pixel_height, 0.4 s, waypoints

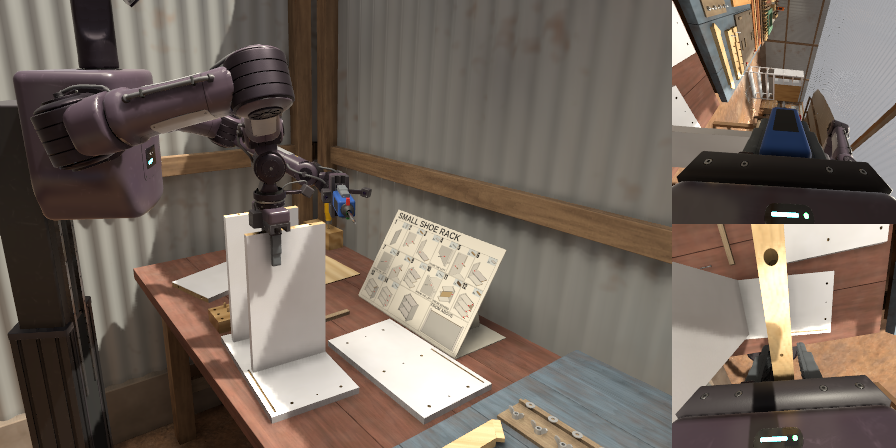R -140 418 1040, 0 100 0, 48 0 -88, 36. L 25 338 1191, 16 0 -99, 0 -100 0, 42. Base. Camera 711, 0 31 95, 100 -1 0

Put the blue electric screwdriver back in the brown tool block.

R270198427499499501500 L344204373500500500490 B500500500
